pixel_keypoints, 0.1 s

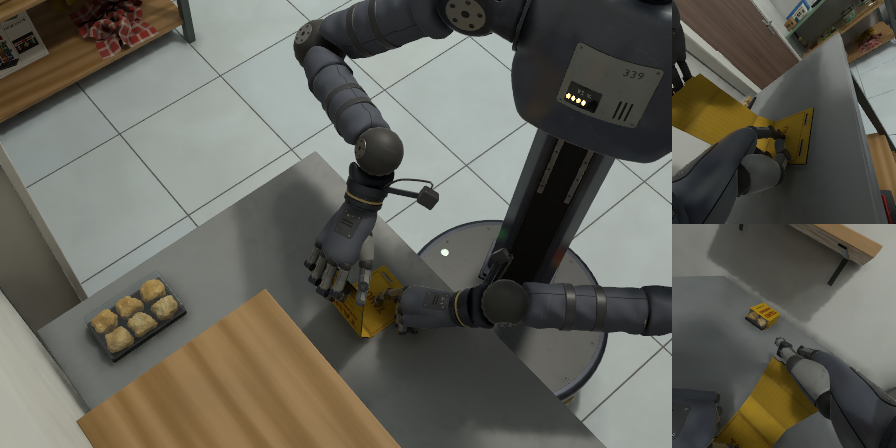R 32 92 1300, 11 66 74, -62 63 -47, 0, tips 64 96 80, 23 80 104, 5 84 111, -14 78 106, -32 68 91. L 127 172 1426, -23 52 82, 92 40 0, 0, tips 32 -78 94, 29 -109 122, 5 -40 64, -10 -38 59, -22 -38 55. Base. Camera 1309, 1 -51 -86

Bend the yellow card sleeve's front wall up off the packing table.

R511512501522579501514591501t500500500i500500501m500500500r500500500l500500500 L590600509579653507565645508t500500500i500514504m500500500r500501501l500500500 B500500500
